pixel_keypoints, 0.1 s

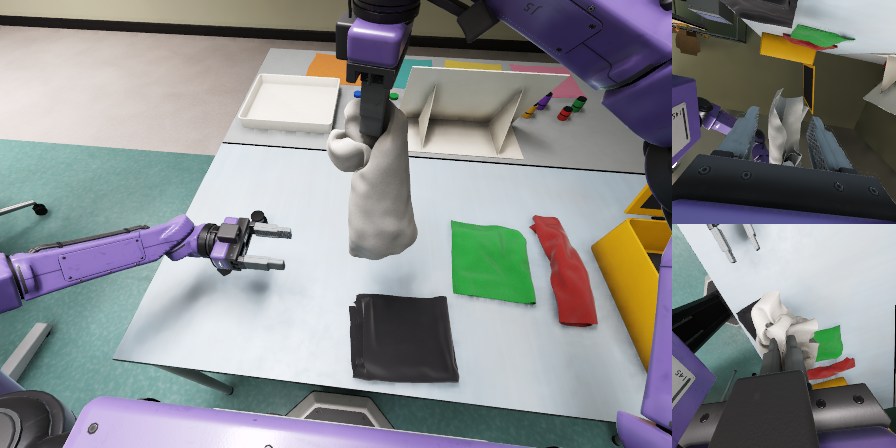R 48 -134 387, 0 58 81, 31 -77 55, 8. L -106 47 586, 99 10 -3, 10 -81 58, 61. Base. Head 6 54. Camera 684, 0 -58 -81

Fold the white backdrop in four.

R543183494532351498533335493 L386525500 B500500500
